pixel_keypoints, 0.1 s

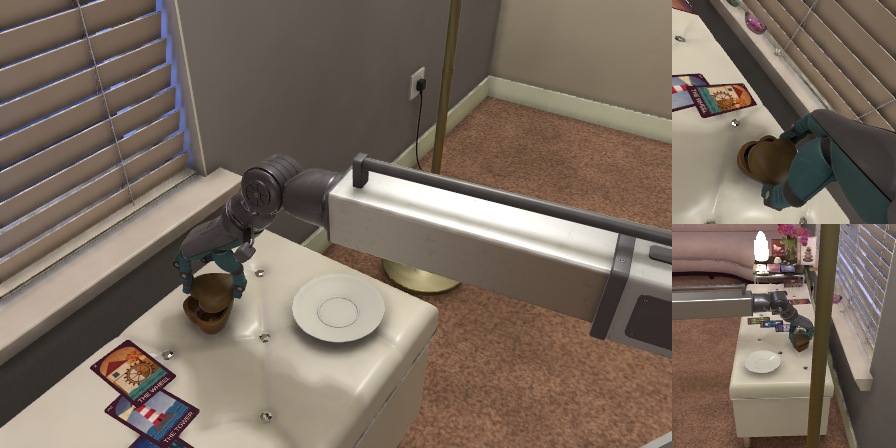R -195 99 909, 1 79 61, -97 -14 18, 65, tips 15 7 122, 24 87 123, 6 88 123, -8 29 64, -17 31 56. Camera 700, -1 -78 -62

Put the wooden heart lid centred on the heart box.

R358510494392601499348597489t502534492i498483500m501482497r500499498l501500501
